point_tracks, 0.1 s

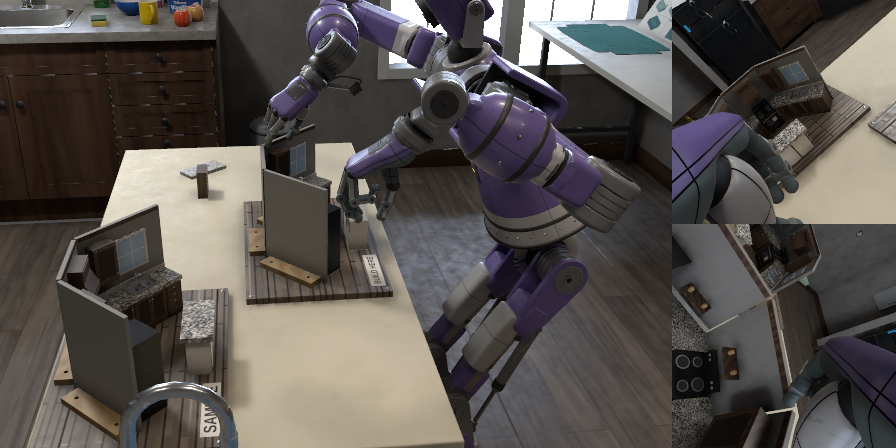R -123 -185 1731, -34 69 64, -64 33 -70, 37, tips 15 11 124, 15 82 125, 6 44 73, -10 41 65. L 53 -19 1263, -1 90 44, 100 3 -4, 21, tips 14 -29 124, 24 -65 125, 7 -65 126, -10 -40 66. Base. Camera 831, 1 -90 -44
0: (295.7, 94.4, 1.654)
1: (287.4, 134.8, 1.750)
2: (269.6, 141.4, 1.711)
3: (0.015, 0.011, 0.124)
4: (0.015, 0.082, 0.125)
5: (0.006, 0.044, 0.073)
6: (-0.010, 0.041, 0.065)
10: (370.4, 140.2, 1.210)
11: (381.4, 211.6, 1.262)
12: (355.7, 210.9, 1.264)
13: (0.014, -0.029, 0.124)
14: (0.024, -0.065, 0.125)
15: (0.007, -0.065, 0.126)
16: (-0.010, -0.040, 0.066)
base: (0.000, 0.000, 0.000)

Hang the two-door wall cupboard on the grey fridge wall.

0: (295.7, 94.0, 1.654)
1: (287.7, 134.2, 1.751)
2: (269.1, 141.1, 1.709)
3: (0.015, 0.008, 0.124)
4: (0.015, 0.085, 0.125)
5: (0.006, 0.044, 0.074)
6: (-0.010, 0.041, 0.066)
10: (370.4, 140.2, 1.210)
11: (381.5, 211.6, 1.262)
12: (355.6, 210.9, 1.264)
13: (0.015, -0.028, 0.124)
16: (-0.010, -0.040, 0.065)
